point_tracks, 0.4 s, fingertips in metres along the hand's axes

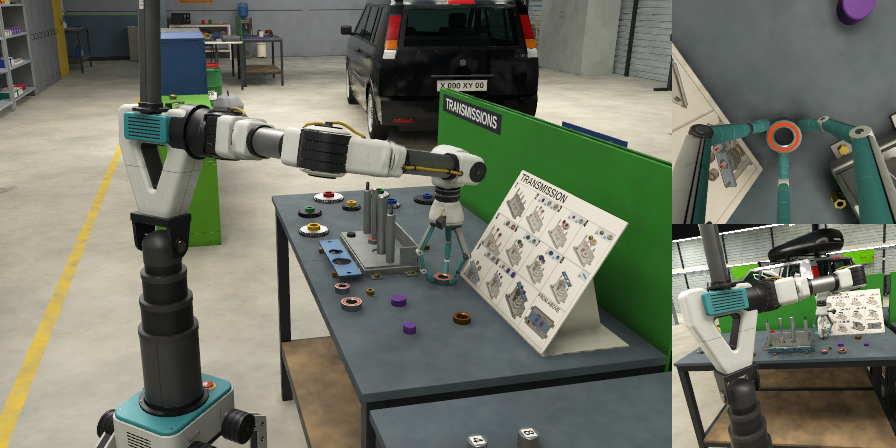R 263 134 1660, 0 95 32, -67 -23 70, 41, tips 0 -27 198, 23 14 198, -24 13 198. Base. Camera 665, 0 -95 -32
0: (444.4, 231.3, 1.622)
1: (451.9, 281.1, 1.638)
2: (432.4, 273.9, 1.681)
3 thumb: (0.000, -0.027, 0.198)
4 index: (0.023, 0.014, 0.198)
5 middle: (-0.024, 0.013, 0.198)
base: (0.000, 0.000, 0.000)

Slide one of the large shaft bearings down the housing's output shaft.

0: (443.3, 222.4, 1.618)
1: (448.4, 271.4, 1.640)
2: (433.7, 266.1, 1.672)
3 thumb: (0.000, -0.011, 0.194)
4 index: (0.002, 0.001, 0.192)
5 middle: (-0.002, 0.002, 0.192)
